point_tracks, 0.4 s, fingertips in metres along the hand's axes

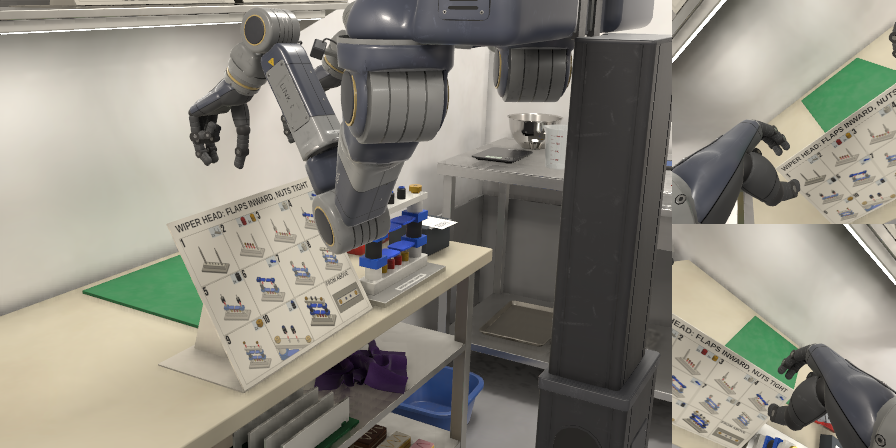R -53 -165 1515, 0 96 28, -83 -15 53, 45, tips 15 16 124, 24 77 126, 7 77 126, -10 40 66, -21 39 60. L -183 -109 1321, 0 96 28, 83 15 -53, 45, tips 15 -17 125, 24 -77 125, 6 -76 125, -10 -40 66, -21 -39 59. Base. Camera 1509, 0 -96 -28
0: (305.8, 71.0, 1.482)
1: (320.9, 137.1, 1.497)
2: (292.7, 133.9, 1.532)
3 thumb: (0.015, 0.016, 0.124)
4 index: (0.024, 0.077, 0.126)
5 middle: (0.007, 0.077, 0.126)
6 ring: (-0.010, 0.040, 0.066)
7 little: (-0.021, 0.039, 0.060)
10: (220.6, 83.2, 1.287)
11: (238.6, 159.1, 1.303)
12: (208.7, 154.7, 1.338)
13 thumb: (0.015, -0.017, 0.125)
14 index: (0.024, -0.077, 0.125)
15 middle: (0.006, -0.076, 0.125)
16 ring: (-0.010, -0.040, 0.066)
17 little: (-0.021, -0.039, 0.059)
base: (0.000, 0.000, 0.000)

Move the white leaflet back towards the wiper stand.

0: (305.6, 70.7, 1.480)
1: (320.8, 136.8, 1.496)
2: (292.6, 133.7, 1.530)
5 middle: (0.007, 0.076, 0.125)
7 little: (-0.021, 0.039, 0.059)
10: (220.9, 83.3, 1.286)
11: (239.0, 159.2, 1.303)
12: (209.0, 154.9, 1.337)
13 thumb: (0.015, -0.017, 0.124)
15 middle: (0.007, -0.076, 0.125)
